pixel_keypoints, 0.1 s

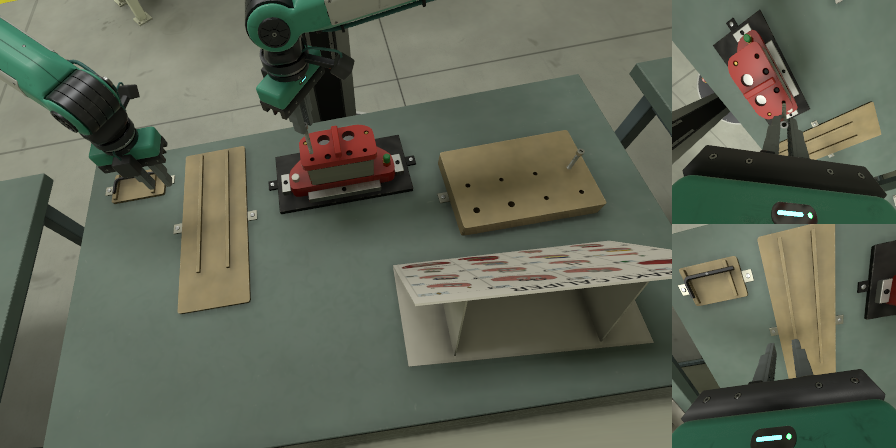R -347 -84 752, 11 45 88, 99 -17 -4, 24. L -58 -179 680, 11 44 89, -52 79 -33, 11. Base. Camera 1541, -11 -45 -89

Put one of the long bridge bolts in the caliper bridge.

R286375499312437500333431500 L451273515462359515468346510 B500500500
